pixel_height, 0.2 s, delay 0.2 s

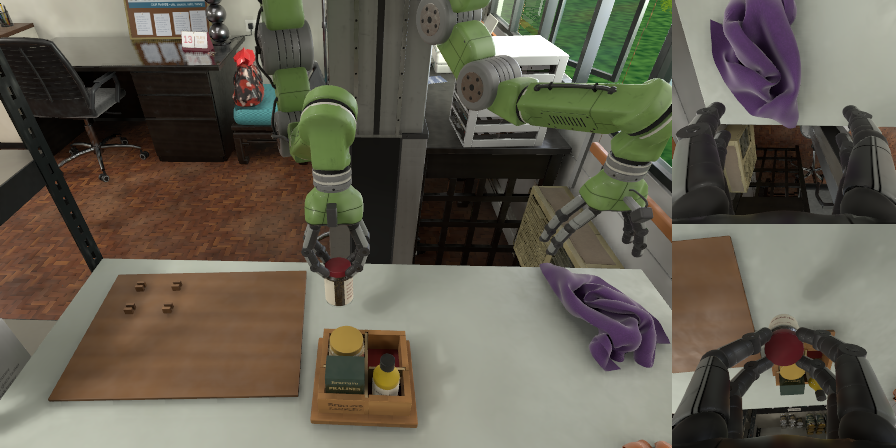R -8 500 532, 3 99 -15, 100 -4 -5, 25, tips 19 -20 146, 18 21 146, -18 21 147, -18 -20 146. L 455 510 587, 0 100 0, -100 0 6, 126, tips 18 74 147, 18 -74 147, -18 -74 147, -18 74 147. Base. Camera 645, -1 61 79, 100 2 0

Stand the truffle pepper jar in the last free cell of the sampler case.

R379283156508500499485t499515493i500476490m500475489r500524490 L590242135500500500500 B500500500
